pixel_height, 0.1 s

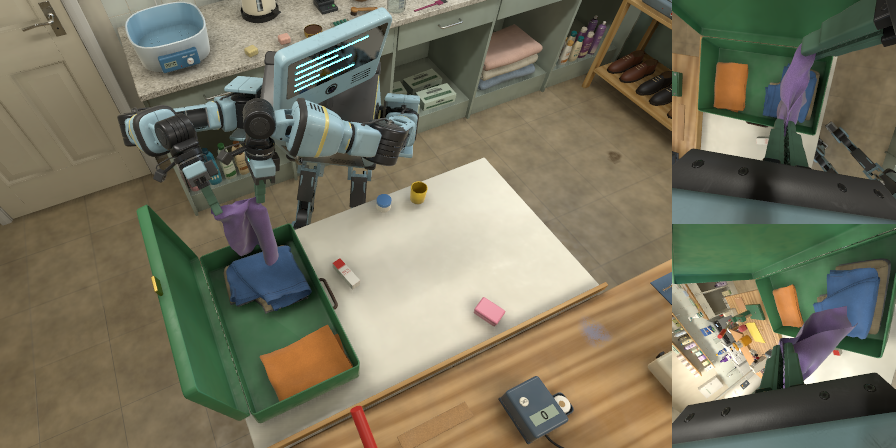R -316 887 685, 41 68 -61, -25 72 65, 4. L -212 873 713, -12 96 -26, -36 20 91, 3. Base. Camera 1240, -2 81 58, 100 3 0

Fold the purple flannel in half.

R216209353500500501502 L259195369500500500497 B500500500
